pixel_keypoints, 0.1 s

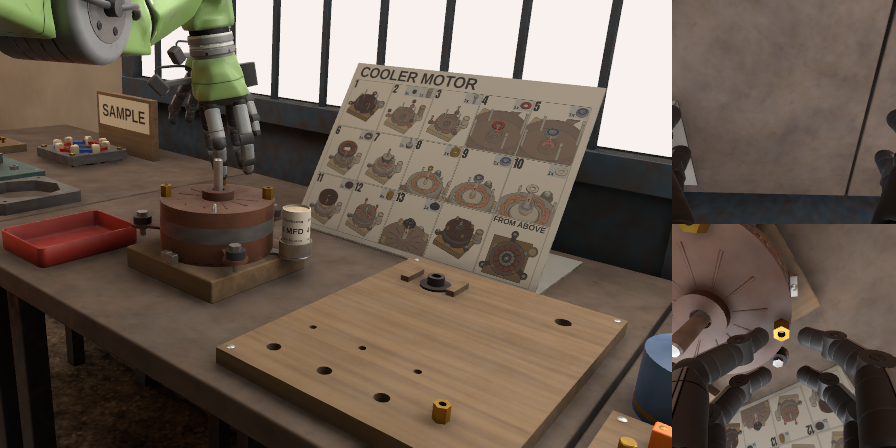R -147 -85 893, 11 93 36, -32 -31 90, 22, tips 19 -19 147, 18 19 146, -18 18 147, -18 -19 146. L -216 -171 1109, -5 95 30, -78 -22 58, 126, tips 19 86 139, 18 -86 139, -18 -86 139, -18 86 139. Base. Camera 307, 6 -95 -30

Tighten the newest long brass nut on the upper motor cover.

R382282498404412512384403503i500501500m500500500r500501500 L377249500351346500406363500t500501500i500499500m500501500r500500500 B500500500
